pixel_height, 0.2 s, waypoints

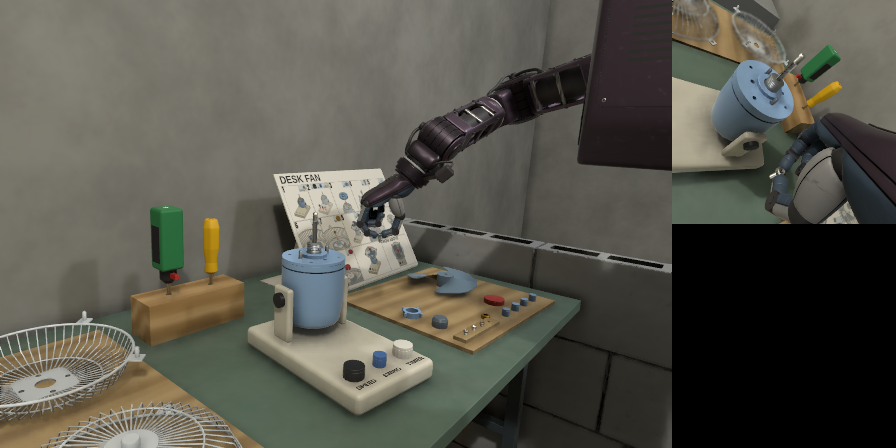R 83 181 794, 0 100 7, -100 0 -4, 0, tips 15 29 90, 15 47 92, 6 36 59, -8 35 52, -18 34 47. Base. Camera 363, 1 20 98, 100 -4 0

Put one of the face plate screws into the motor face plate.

R343237182500503500500t499502500i500498499m500500501r500500500l500499501 B500500500
